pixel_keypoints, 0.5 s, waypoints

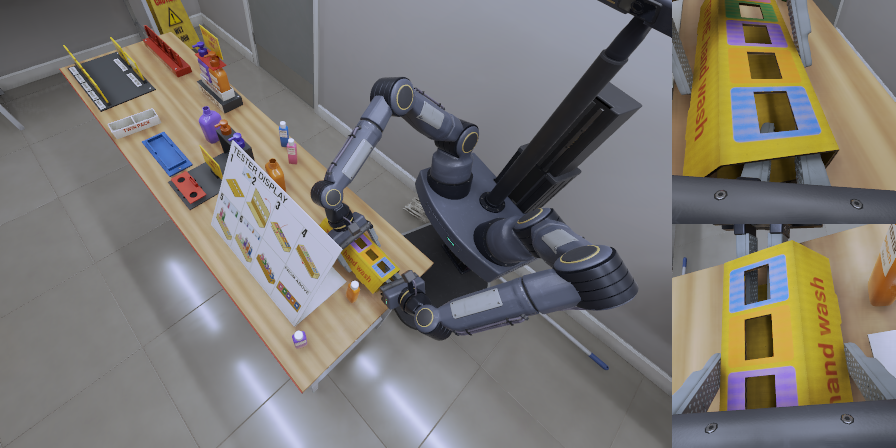R 77 92 892, 45 75 48, -77 60 -22, 105. L 141 140 889, -38 -39 84, 91 -32 26, 18. Base. Camera 841, 5 -52 -85

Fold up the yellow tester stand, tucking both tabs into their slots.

R507499503540527502510563504 L569607516552570517541577517 B500500500
